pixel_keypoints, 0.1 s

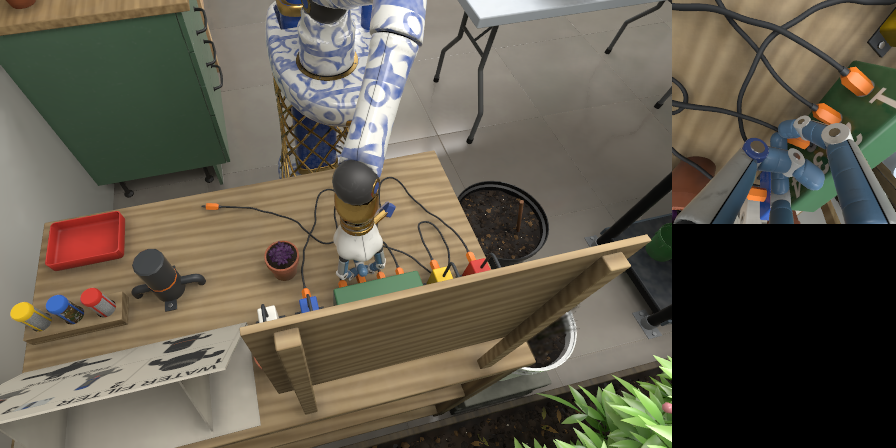R 47 98 847, 6 66 75, 28 71 -64, 13, tips 0 28 101, 7 -2 139, -7 -2 139. Base. Camera 818, 0 -52 -85

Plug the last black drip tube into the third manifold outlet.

R520514498521566492525580496t500500500i486501492m513501493 B500500500
